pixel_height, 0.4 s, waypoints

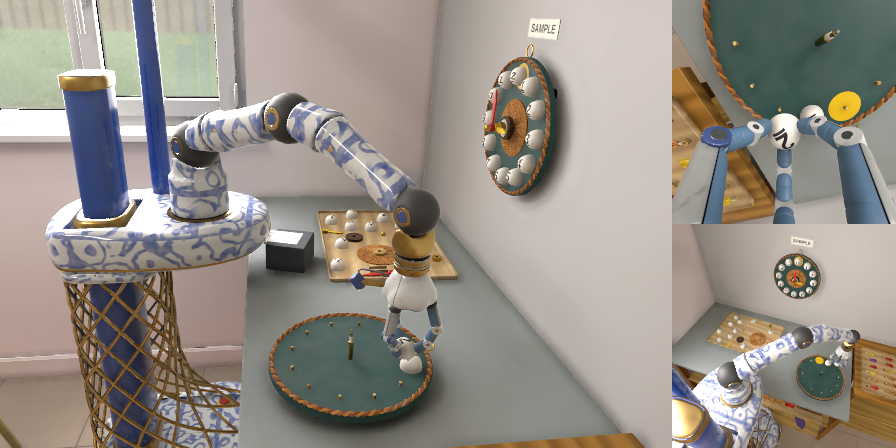R 139 541 763, 1 100 1, 67 -1 75, 32, tips 0 -24 146, 22 12 146, -20 12 146. Base. Camera 660, 1 38 92, 100 -3 0

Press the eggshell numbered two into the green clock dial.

R405345121499501500485t500518492i476486487m521488489 B500500500
